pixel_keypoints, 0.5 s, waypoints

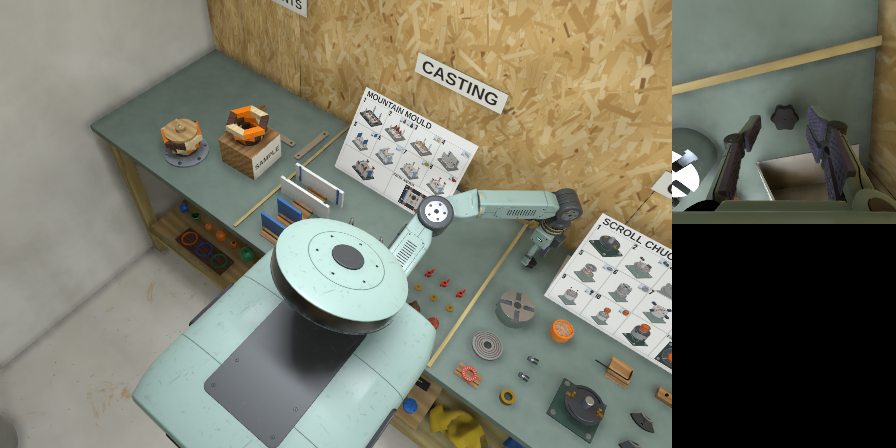R 607 94 1536, -5 59 81, 77 -49 40, 58. Base. Camera 1318, 5 -59 -81

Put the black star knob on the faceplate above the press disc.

R709516508682551514705546502 B500500500
